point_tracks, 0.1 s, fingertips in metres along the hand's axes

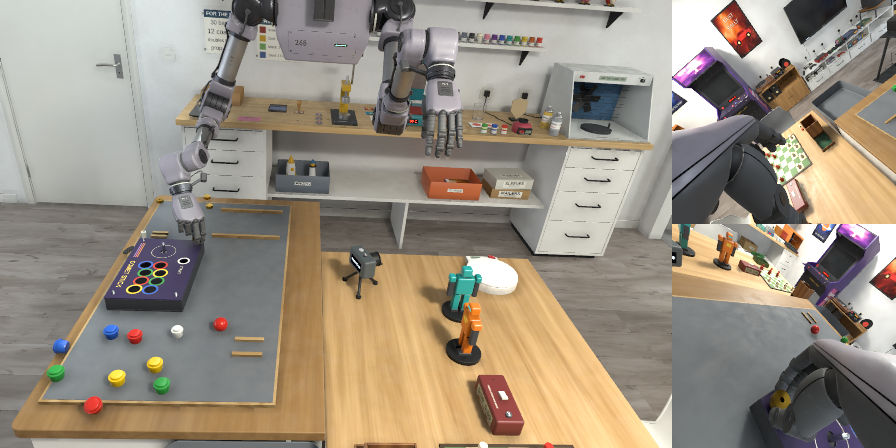R -418 42 1459, -6 87 49, 53 45 -72, 18, tips 15 31 124, 22 64 126, 5 63 125, -12 42 56, -28 39 51. L 212 -187 1113, -7 87 48, -1 -49 87, 96, tips 15 12 123, 26 -105 124, 5 -106 125, -16 -106 122, -40 -102 103. Base. Camera 1723, 7 -87 -48
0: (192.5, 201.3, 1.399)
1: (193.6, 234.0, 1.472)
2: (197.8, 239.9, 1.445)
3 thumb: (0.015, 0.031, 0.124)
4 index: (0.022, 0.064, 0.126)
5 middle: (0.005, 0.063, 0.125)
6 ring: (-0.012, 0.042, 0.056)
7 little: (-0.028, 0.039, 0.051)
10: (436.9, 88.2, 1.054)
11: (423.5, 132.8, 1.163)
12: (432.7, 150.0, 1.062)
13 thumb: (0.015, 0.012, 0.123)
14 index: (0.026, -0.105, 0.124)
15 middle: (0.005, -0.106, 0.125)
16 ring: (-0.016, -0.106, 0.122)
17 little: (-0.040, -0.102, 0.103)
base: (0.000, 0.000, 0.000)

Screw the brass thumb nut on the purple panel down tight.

0: (192.8, 201.3, 1.400)
1: (196.3, 235.1, 1.468)
2: (195.2, 239.0, 1.448)
3 thumb: (0.018, 0.052, 0.117)
4 index: (0.021, 0.050, 0.121)
5 middle: (0.005, 0.054, 0.122)
7 little: (-0.027, 0.040, 0.051)
10: (436.8, 88.2, 1.055)
11: (423.5, 132.8, 1.163)
12: (432.7, 150.0, 1.062)
